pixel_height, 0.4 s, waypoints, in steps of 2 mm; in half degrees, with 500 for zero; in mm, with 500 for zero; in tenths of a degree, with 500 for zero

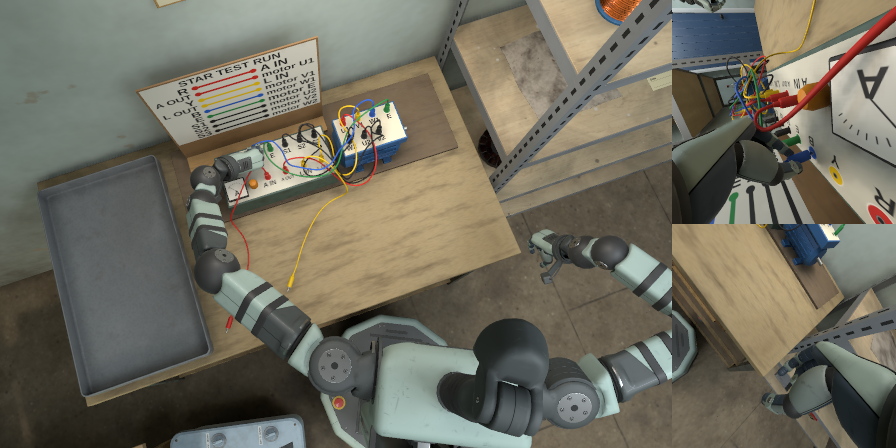R 497 1296 232, 13 94 -30, -40 33 86, 17, tips 13 18 104, 13 60 105, 5 36 63, -8 34 56. L -223 1322 523, -4 69 72, -100 0 -5, 2, tips 13 -28 105, 13 -49 106, 6 -37 56, -8 -35 50. Base. Camera 2268, 0 97 24, 100 0 0

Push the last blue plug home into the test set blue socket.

R537256486500500499501t500500500i500500500m501500500r500500500 L252148478500499500508t499504499i500494499m500500507r500501505 B500500500
